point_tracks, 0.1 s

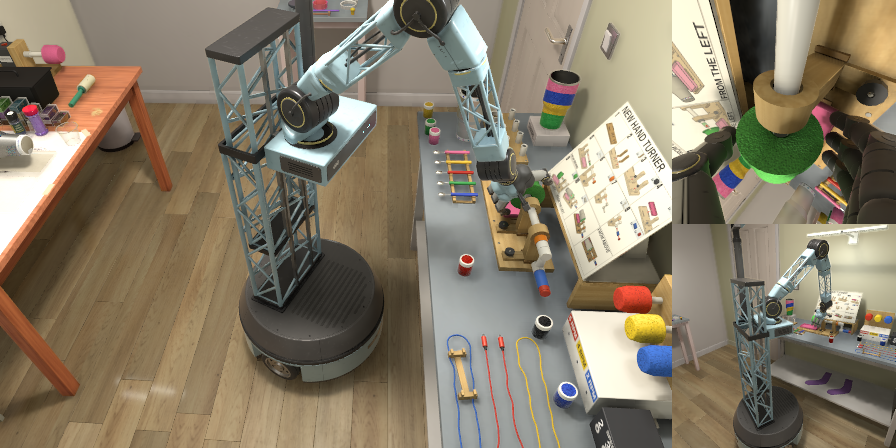R 567 -96 1510, 55 20 81, -79 43 43, 119, tips 0 -74 176, 30 69 179, 0 68 179, -30 68 178. Base. Camera 1132, -3 -71 -70
0: (511.9, 180.4, 1.413)
1: (544.9, 180.4, 1.480)
2: (501.1, 201.6, 1.540)
3: (0.000, -0.074, 0.176)
4: (0.030, 0.069, 0.179)
5: (0.000, 0.068, 0.179)
6: (-0.030, 0.068, 0.178)
base: (0.000, 0.000, 0.000)

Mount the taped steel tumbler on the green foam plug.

0: (512.3, 179.4, 1.408)
1: (544.6, 180.0, 1.477)
2: (500.9, 200.6, 1.535)
3: (0.000, -0.072, 0.176)
5: (0.000, 0.069, 0.178)
